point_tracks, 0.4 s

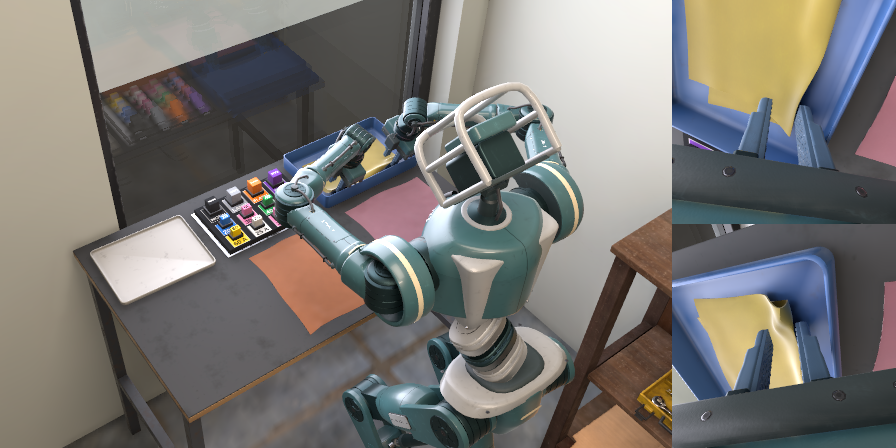R 154 -186 2279, -24 48 84, 55 78 -29, 24. L 2 -110 2193, -24 47 85, 55 79 -28, 24. Base. Camera 1493, 3 -71 -70
0: (403.8, 131.3, 2.178)
1: (385.8, 150.1, 2.286)
2: (394.9, 162.1, 2.273)
10: (347.1, 157.8, 2.091)
11: (340.3, 188.4, 2.187)
12: (331.2, 175.6, 2.199)
base: (0.000, 0.000, 0.000)

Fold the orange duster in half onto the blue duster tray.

0: (406.8, 124.3, 2.154)
1: (388.6, 143.6, 2.261)
2: (397.8, 155.7, 2.249)
10: (349.6, 150.3, 2.068)
11: (342.9, 181.8, 2.163)
12: (333.6, 169.0, 2.176)
